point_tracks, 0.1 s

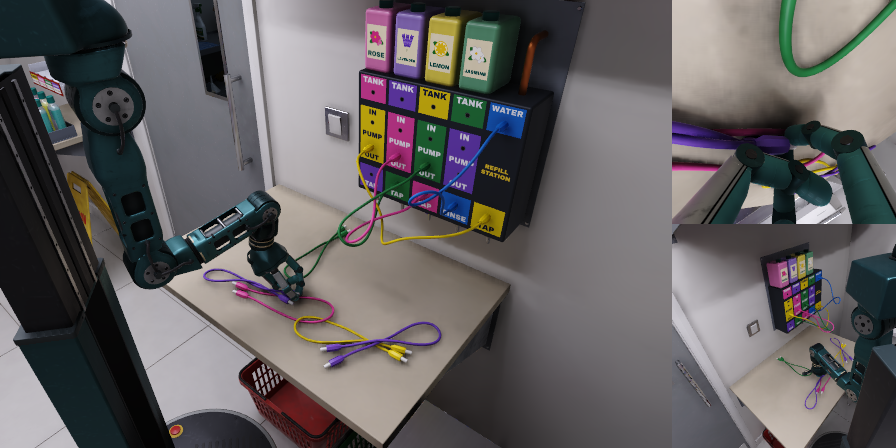R -102 175 1170, 52 80 28, 81 -36 -47, 17, tips 0 30 106, 9 5 149, -9 5 149. Base. Camera 1713, -2 -83 -56
0: (266.4, 255.7, 1.137)
1: (288.1, 295.8, 1.179)
2: (299.4, 291.5, 1.162)
3: (0.000, 0.030, 0.106)
4: (0.009, 0.005, 0.149)
5: (-0.009, 0.005, 0.149)
base: (0.000, 0.000, 0.000)

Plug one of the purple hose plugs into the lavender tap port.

0: (266.3, 255.7, 1.137)
1: (287.4, 296.1, 1.180)
2: (300.0, 291.2, 1.160)
3: (0.000, 0.029, 0.106)
4: (-0.012, -0.007, 0.132)
5: (0.012, -0.007, 0.132)
